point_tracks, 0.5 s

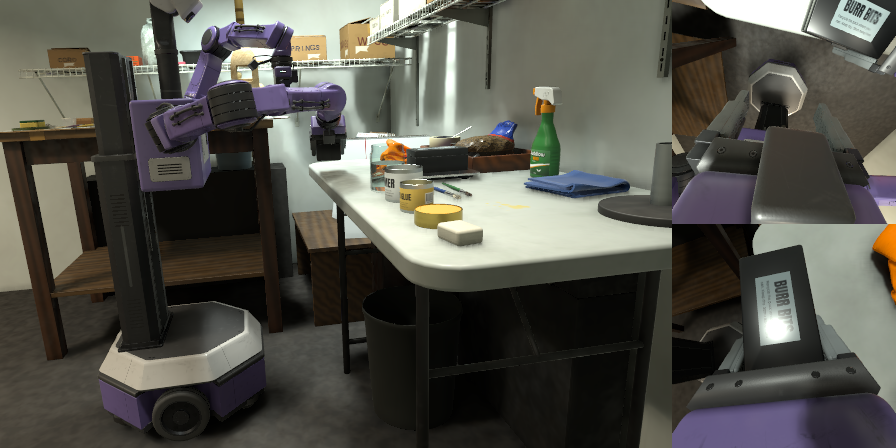R -24 -223 1463, -2 51 86, 100 -6 6, 74. L -159 -356 1511, 4 97 24, 18 23 -96, 94. Camera 952, -4 -97 -24
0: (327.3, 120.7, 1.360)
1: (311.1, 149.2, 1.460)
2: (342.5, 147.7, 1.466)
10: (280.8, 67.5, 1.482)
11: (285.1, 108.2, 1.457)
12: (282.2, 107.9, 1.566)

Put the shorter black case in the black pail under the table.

0: (288.8, 112.0, 1.257)
1: (279.1, 143.1, 1.362)
2: (310.6, 141.9, 1.357)
10: (280.7, 67.4, 1.482)
11: (285.0, 108.1, 1.456)
12: (282.1, 107.9, 1.565)
